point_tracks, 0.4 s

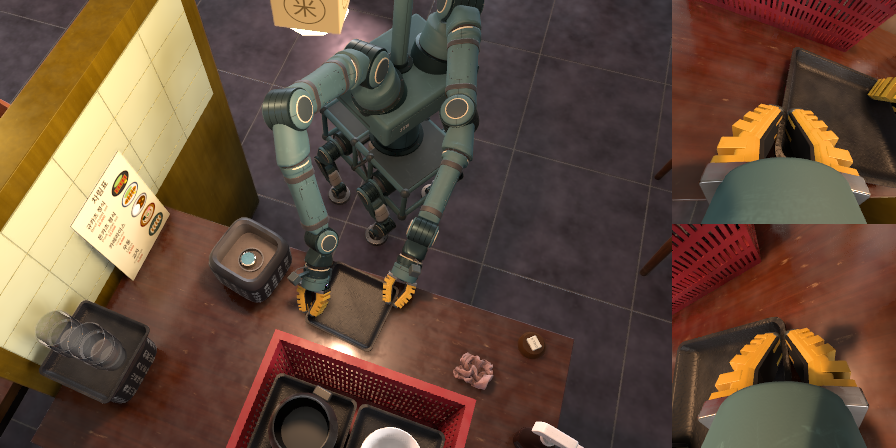R -65 223 1524, -15 95 26, -85 -26 45, 3. L 149 202 1525, -39 92 7, -92 -40 6, 3. Camera 1488, -4 -45 -89
0: (316.4, 265.4, 1.492)
1: (313.8, 309.5, 1.518)
2: (306.5, 306.6, 1.529)
10: (410.0, 258.1, 1.517)
11: (387.6, 298.0, 1.525)
12: (395.8, 301.6, 1.524)

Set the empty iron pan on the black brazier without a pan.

0: (312.7, 256.9, 1.466)
1: (309.6, 301.7, 1.493)
2: (303.2, 299.2, 1.502)
10: (407.3, 249.7, 1.490)
11: (385.1, 290.7, 1.498)
12: (392.2, 293.8, 1.497)
